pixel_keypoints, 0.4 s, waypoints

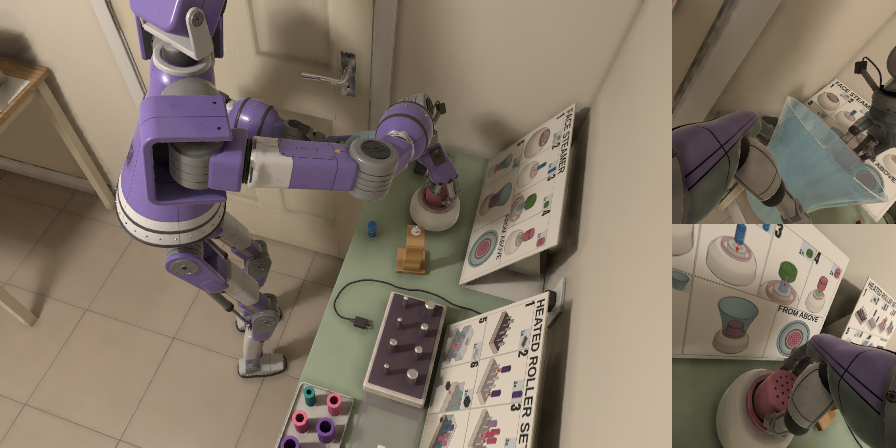R 257 -86 1332, 2 57 82, 56 68 -48, 52, tips 16 13 124, 24 80 125, 5 80 125, -10 42 58. L 84 -155 1434, 62 76 -20, -77 53 -35, 93, tips 15 8 124, 21 -102 125, 4 -96 126, -12 -95 121. Base. Camera 1156, -2 -57 -82

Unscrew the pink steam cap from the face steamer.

R608400500591445490612450510t500522497i499490499m500491499r500500504 L503365500517427502543400498t502478504i500512503m500503500r500500500 B500500500
